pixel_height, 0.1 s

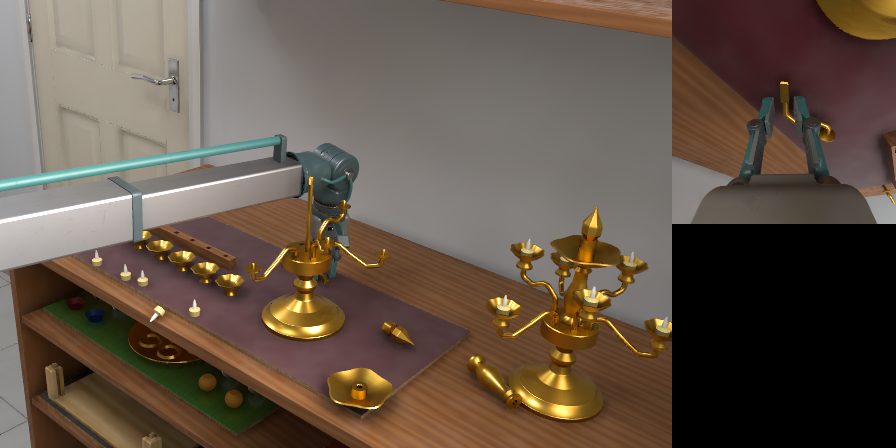R 20 694 1327, -3 99 10, -95 0 -32, 24. Base. Camera 721, 3 41 91, 100 -7 0

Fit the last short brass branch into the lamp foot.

R322269026500500500476 B500500500
